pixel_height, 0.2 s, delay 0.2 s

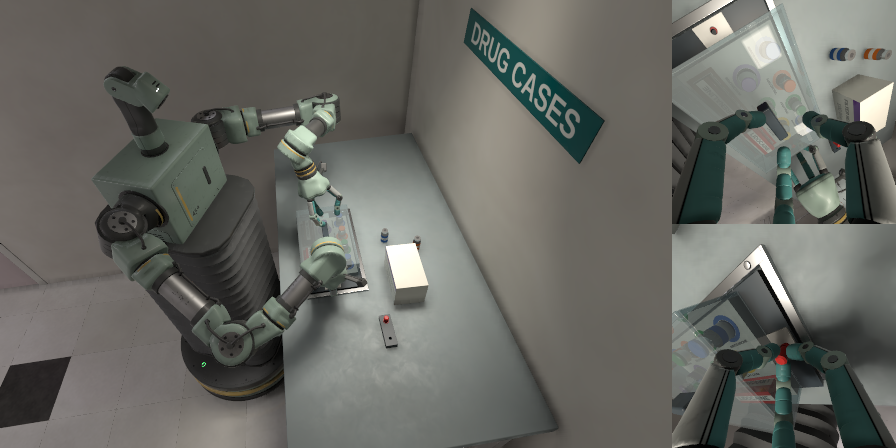R -52 907 591, -1 94 33, -78 19 -59, 9, tips 0 -14 146, 10 6 146, -11 6 145. L -65 797 756, 29 94 -18, 95 -25 20, 49, tips 0 33 147, 28 -16 147, -28 -16 147. Base. Camera 947, -3 74 67, 100 4 0

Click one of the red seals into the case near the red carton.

R331283021500500501491t500514493i484491490m516490490 L325214149500500500499t500501500i500500500m500500500 B500500500
